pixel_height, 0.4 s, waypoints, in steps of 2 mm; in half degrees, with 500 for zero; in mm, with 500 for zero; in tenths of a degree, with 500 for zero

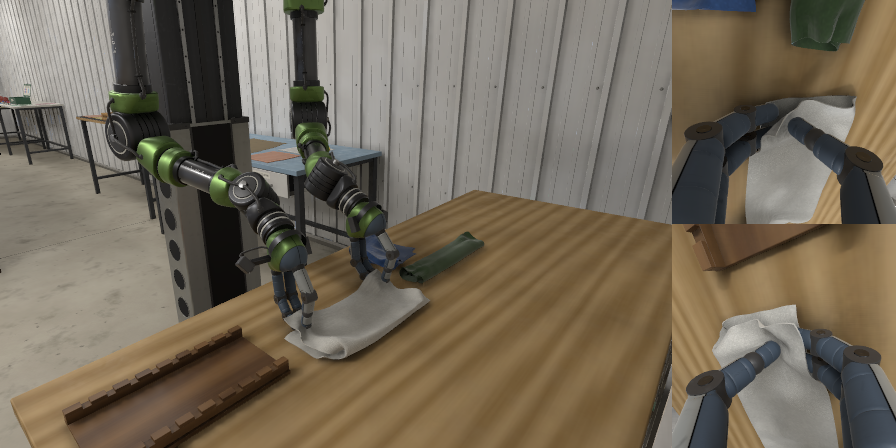R -61 391 617, 23 92 -33, -54 40 74, 7, tips 0 -12 144, 12 12 146, -12 13 146. L 86 392 773, 26 91 -31, 71 -40 -58, 8, tips 0 12 144, 12 -13 145, -12 -13 146. Base. Camera 1279, 0 34 94, 100 1 0

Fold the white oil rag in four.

R294312445500500500528t500485501i500513500m500513501 L371271445500500500527t500514501i500488501m500488501 B500500500
